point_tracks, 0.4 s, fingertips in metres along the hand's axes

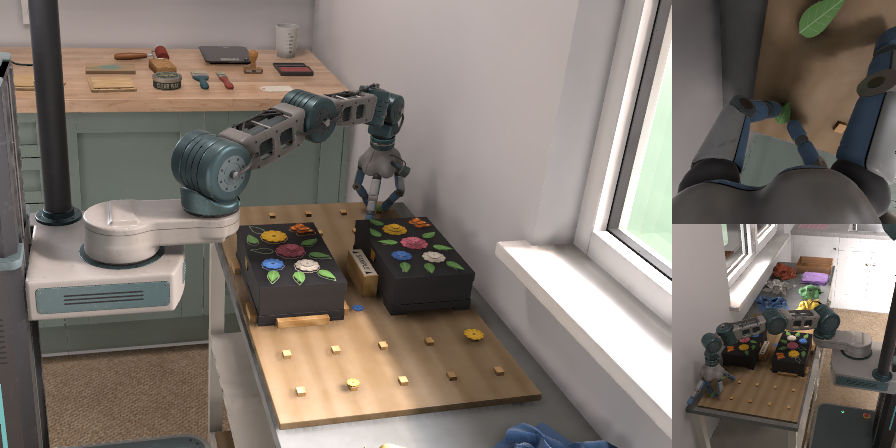R 104 -54 2053, -4 85 53, -97 -15 17, 18, tips 0 -18 157, 124 0 138, 0 19 157, -124 0 138. Base. Camera 837, 7 -91 -42
0: (380.1, 159.1, 1.989)
1: (384.3, 202.7, 2.050)
2: (369.2, 200.5, 2.057)
3 thumb: (0.000, -0.018, 0.157)
4 index: (0.124, 0.000, 0.138)
5 middle: (0.000, 0.019, 0.157)
6 ring: (-0.124, 0.000, 0.138)
base: (0.000, 0.000, 0.000)

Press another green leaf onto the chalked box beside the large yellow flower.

0: (380.1, 159.0, 1.989)
1: (381.9, 202.3, 2.051)
2: (371.7, 200.8, 2.055)
3 thumb: (0.000, -0.011, 0.158)
4 index: (0.125, 0.000, 0.138)
5 middle: (0.000, 0.013, 0.157)
